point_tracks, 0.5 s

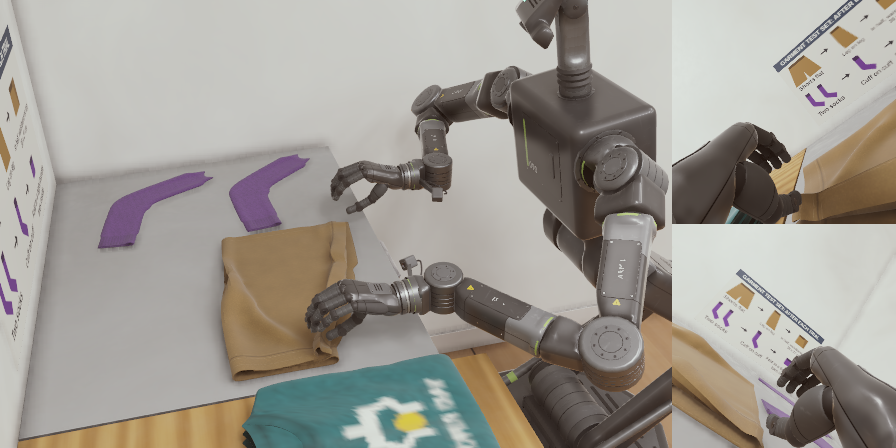R 19 -50 1838, -76 63 16, -61 -61 -51, 35, tips 15 22 125, 21 72 125, 4 72 126, -13 72 122, -28 74 109. L -24 178 1450, -71 68 19, 66 56 49, 36, tips 15 -21 124, 21 -72 126, 4 -72 125, -12 -72 122, -28 -75 109. Base. Camera 1746, -5 -86 -50
0: (385.3, 165.8, 1.819)
1: (351.1, 208.2, 1.852)
2: (336.0, 192.8, 1.824)
3: (0.015, 0.022, 0.125)
4: (0.021, 0.072, 0.125)
5: (0.004, 0.072, 0.126)
6: (-0.013, 0.072, 0.122)
7: (-0.028, 0.074, 0.109)
10: (370.9, 279.2, 1.427)
11: (332.1, 332.7, 1.464)
12: (310.5, 316.7, 1.436)
13: (0.015, -0.021, 0.124)
14: (0.021, -0.072, 0.126)
15: (0.004, -0.072, 0.125)
16: (-0.012, -0.072, 0.122)
17: (-0.028, -0.075, 0.109)
base: (0.000, 0.000, 0.000)

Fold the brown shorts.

0: (385.3, 159.7, 1.812)
1: (353.4, 204.1, 1.848)
2: (336.3, 188.0, 1.819)
3: (0.015, 0.020, 0.125)
4: (0.021, 0.074, 0.125)
5: (0.004, 0.073, 0.126)
6: (-0.013, 0.075, 0.122)
7: (-0.028, 0.076, 0.109)
10: (372.9, 269.7, 1.418)
11: (336.8, 325.2, 1.457)
12: (312.7, 308.6, 1.428)
13: (0.015, -0.019, 0.124)
14: (0.021, -0.074, 0.126)
15: (0.004, -0.074, 0.125)
16: (-0.012, -0.074, 0.122)
17: (-0.028, -0.077, 0.109)
